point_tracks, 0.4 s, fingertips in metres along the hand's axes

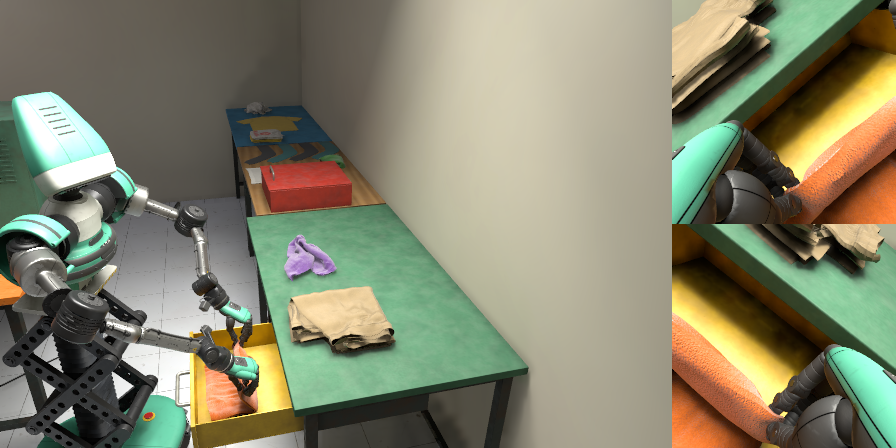R -267 472 1532, -8 85 53, 92 -15 37, 0, tips 14 33 124, 22 50 125, 2 47 125, -13 47 122, -28 49 109. L -309 379 1695, -2 95 31, -100 -1 -2, 0, tips 15 -36 125, 22 -52 126, 4 -49 126, -13 -47 122, -28 -49 109. Base. Camera 1841, 1 -90 -43
0: (242.9, 355.5, 1.468)
1: (240.1, 385.6, 1.528)
2: (246.9, 383.9, 1.535)
3 thumb: (0.014, 0.033, 0.124)
4 index: (0.022, 0.050, 0.125)
5 middle: (0.002, 0.047, 0.125)
6 ring: (-0.013, 0.047, 0.122)
7 little: (-0.028, 0.049, 0.109)
10: (237.7, 307.0, 1.658)
11: (236.0, 340.6, 1.694)
12: (242.2, 340.6, 1.695)
13 thumb: (0.015, -0.036, 0.125)
14 index: (0.022, -0.052, 0.126)
15 middle: (0.004, -0.049, 0.126)
16 ring: (-0.013, -0.047, 0.122)
17 little: (-0.028, -0.049, 0.109)
base: (0.000, 0.000, 0.000)

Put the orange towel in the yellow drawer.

0: (241.0, 356.2, 1.469)
1: (237.4, 386.5, 1.528)
2: (244.3, 384.8, 1.535)
3 thumb: (0.019, 0.069, 0.107)
4 index: (0.019, 0.028, 0.114)
5 middle: (0.005, 0.037, 0.120)
10: (236.3, 307.7, 1.657)
11: (233.7, 341.2, 1.693)
12: (239.9, 341.3, 1.694)
13 thumb: (0.020, -0.074, 0.106)
14 index: (0.018, -0.027, 0.114)
15 middle: (0.005, -0.037, 0.120)
16 ring: (-0.013, -0.046, 0.122)
